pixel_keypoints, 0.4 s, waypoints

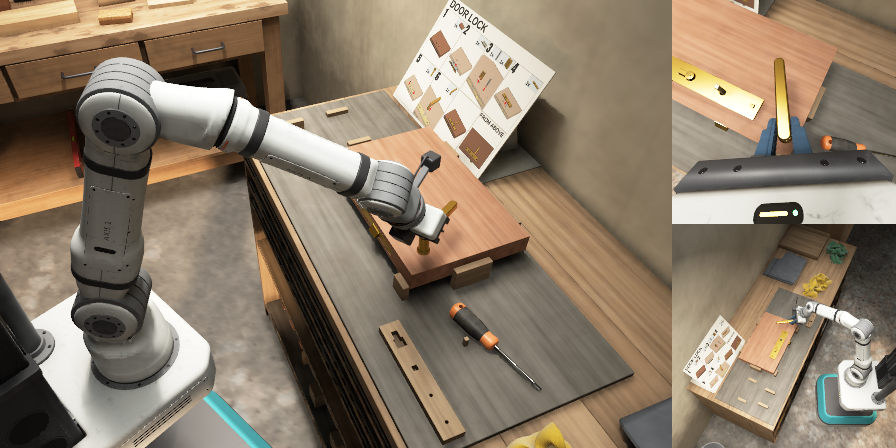R 163 15 1036, 40 30 87, 79 36 -49, 18. Camera 886, 0 -71 -70

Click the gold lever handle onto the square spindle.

R543399569570437548576446554
